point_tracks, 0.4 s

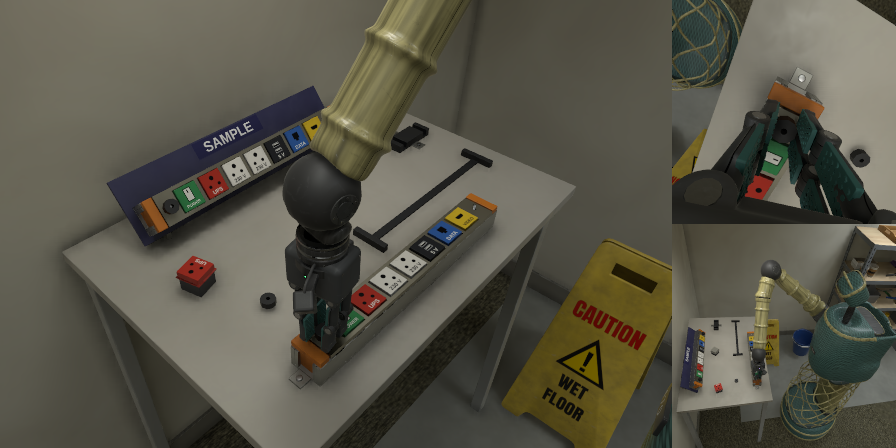R -17 140 754, -1 76 65, -84 -35 41, 22. Base. Camera 1523, 2 -76 -65
0: (322.0, 262.4, 0.676)
1: (335.5, 331.5, 0.745)
2: (310.1, 318.4, 0.762)
base: (0.000, 0.000, 0.000)

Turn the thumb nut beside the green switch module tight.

0: (321.9, 262.4, 0.676)
1: (339.8, 333.8, 0.743)
2: (305.9, 316.4, 0.765)
